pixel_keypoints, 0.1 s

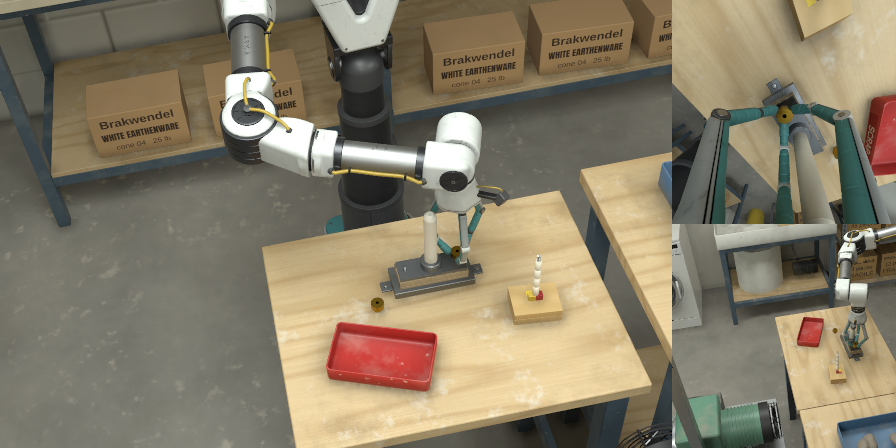R 233 53 1910, 8 68 73, -77 51 -39, 20, tips 0 -16 199, 15 9 200, -13 8 199. Camera 1519, -8 -68 -73

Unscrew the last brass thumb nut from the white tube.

R620475499623533498615543501t500512496i484488493m514492494
